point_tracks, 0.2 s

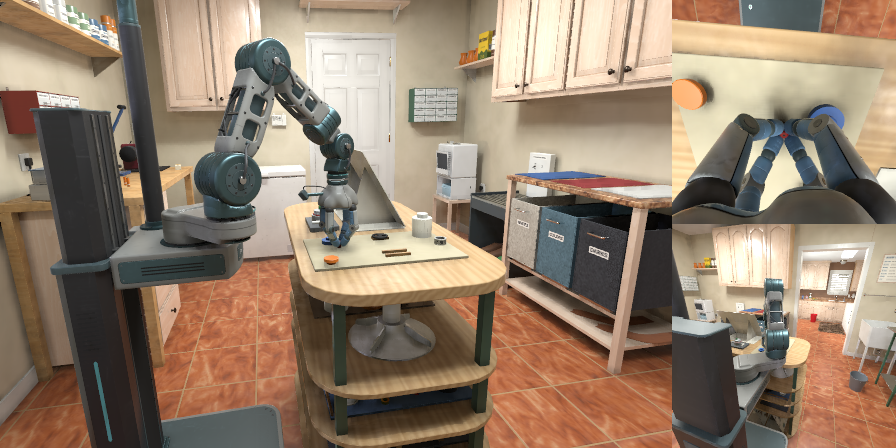R 8 44 1137, 2 97 24, 50 -22 84, 9, tips 0 -14 157, 14 0 158, 0 14 158, -14 0 158. Base. Camera 356, -2 -97 -25
0: (336.9, 196.8, 1.108)
1: (335.3, 239.8, 1.125)
2: (340.3, 237.2, 1.149)
3: (0.000, -0.014, 0.157)
4: (0.014, 0.000, 0.158)
5: (0.000, 0.014, 0.158)
6: (-0.014, 0.000, 0.158)
base: (0.000, 0.000, 0.000)

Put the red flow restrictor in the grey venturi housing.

0: (336.8, 192.6, 1.105)
1: (336.0, 235.3, 1.126)
2: (339.5, 233.6, 1.142)
3: (0.000, -0.005, 0.155)
4: (0.003, 0.000, 0.153)
5: (0.000, 0.003, 0.153)
6: (-0.007, 0.000, 0.153)
